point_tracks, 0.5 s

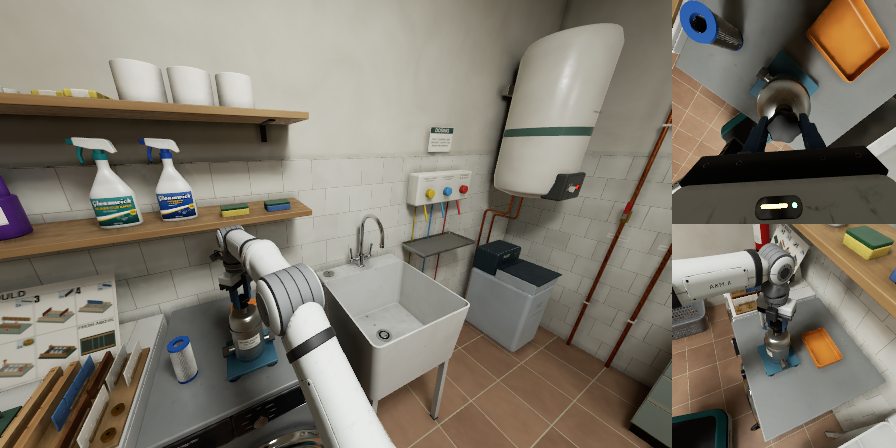R -308 251 737, 0 94 34, 30 -32 90, 43. Camera 721, 0 -94 -33
0: (236.0, 267.4, 0.697)
1: (234.6, 305.5, 0.709)
2: (247.6, 293.5, 0.766)

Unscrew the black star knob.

0: (236.3, 267.1, 0.697)
1: (245.2, 302.9, 0.719)
2: (238.3, 295.4, 0.755)
